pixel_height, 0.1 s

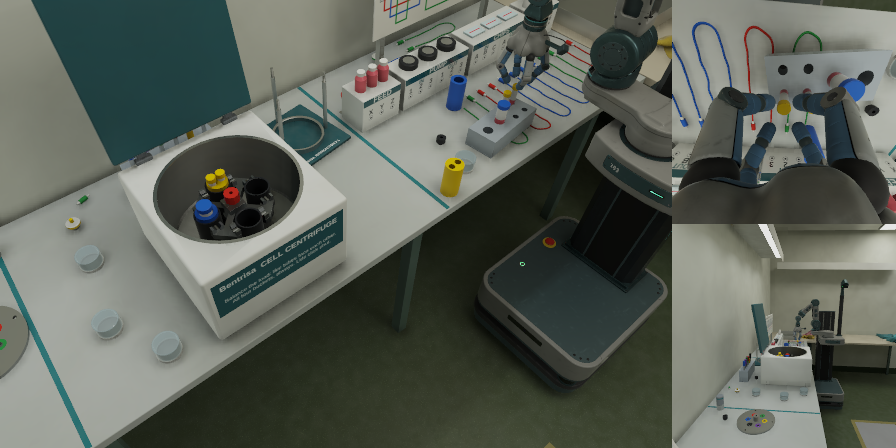R 506 907 1284, 0 100 0, -100 0 5, 39, tips 0 -29 157, 29 0 157, 0 29 157, -30 0 157. Base. Camera 1053, -1 77 64, 100 1 0

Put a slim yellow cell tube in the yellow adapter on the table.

R517079141500500500493t500504500i497500500m500497500r504500500 B500500500
